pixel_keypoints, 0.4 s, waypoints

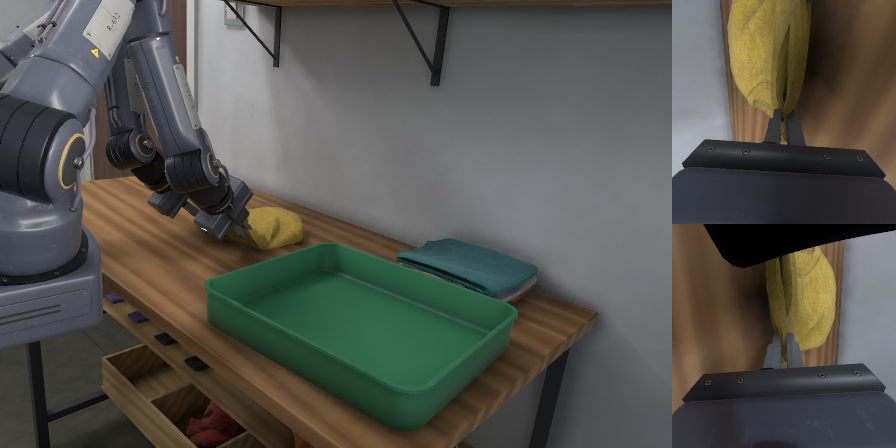R -187 13 1075, 23 46 86, 50 -81 30, 7. L -287 -21 1162, 45 54 71, -50 81 -29, 7. Base. Camera 392, 8 -95 -30

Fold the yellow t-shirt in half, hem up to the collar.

R365454535388505532393493530 L318427532352482530358471528 B500500500
